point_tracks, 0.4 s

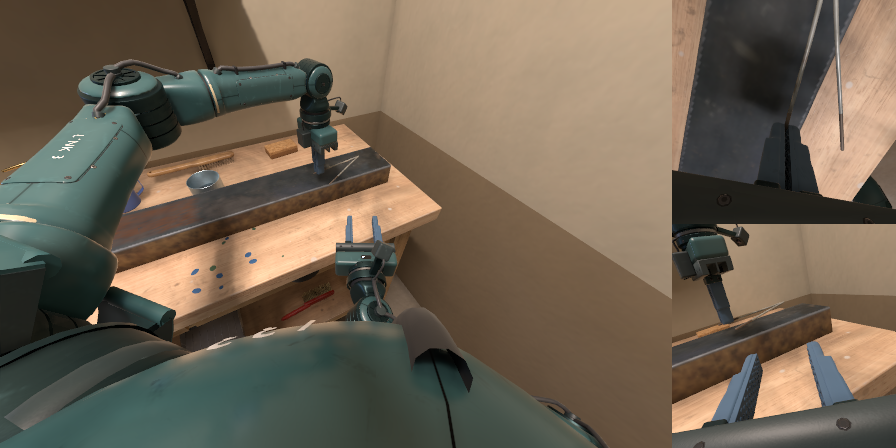R 58 -3 493, 3 -74 67, 100 1 -3, 44. L -46 -150 603, 0 67 75, 56 62 -55, 2. Camera 1341, 0 -67 -75
0: (364.5, 269.5, 0.413)
1: (346.8, 221.3, 0.494)
2: (375.8, 221.6, 0.492)
10: (315.2, 122.6, 0.513)
11: (320.2, 169.1, 0.597)
12: (316.0, 165.2, 0.609)

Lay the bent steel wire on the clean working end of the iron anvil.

0: (364.5, 269.4, 0.413)
1: (346.8, 221.2, 0.494)
2: (375.8, 221.4, 0.493)
10: (301.5, 124.1, 0.566)
11: (306.6, 166.7, 0.649)
12: (305.4, 162.8, 0.662)
